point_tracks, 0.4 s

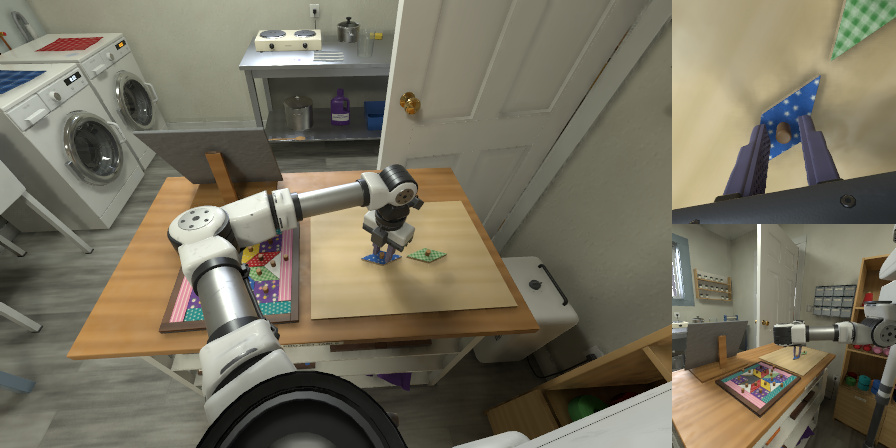R 120 75 717, 0 68 73, 75 48 -44, 26. Base. Camera 1434, 0 -68 -74
0: (388.4, 220.2, 0.629)
1: (374.3, 247.5, 0.728)
2: (389.3, 257.1, 0.707)
base: (0.000, 0.000, 0.000)

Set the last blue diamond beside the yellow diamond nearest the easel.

0: (388.3, 220.5, 0.630)
1: (378.4, 250.3, 0.723)
2: (384.9, 254.5, 0.714)
